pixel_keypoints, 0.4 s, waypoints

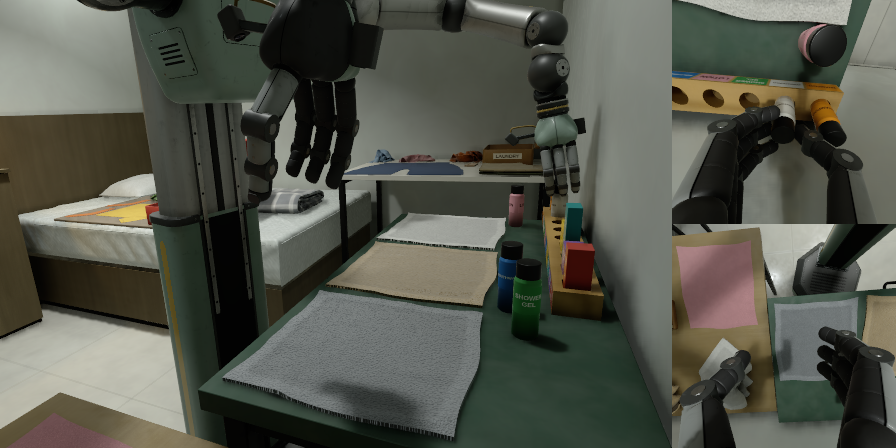R -41 -46 387, -19 92 35, 40 -25 88, 78, tips 0 -49 145, 23 47 147, 0 47 147, -23 47 147. L 474 -80 894, 20 97 16, 40 -23 88, 22, tips 0 19 145, 23 -14 145, 0 -20 148, -23 -13 146. Base. Camera 1121, -5 -97 -25

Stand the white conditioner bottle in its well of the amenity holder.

R476212500423436494479412505t500499500i500500500m500500500r500500500 L716357500722439503724444496t500503500i500497500m500498500r500497500 B500500500
